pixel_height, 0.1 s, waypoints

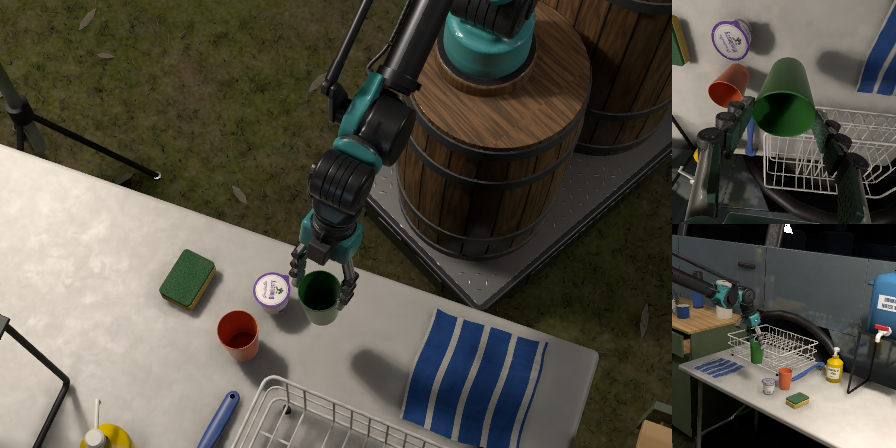R -69 1669 616, -16 95 -28, 86 0 -50, 67. Camera 1891, -2 92 40, 100 3 0

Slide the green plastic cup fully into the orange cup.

R269293221500502501493
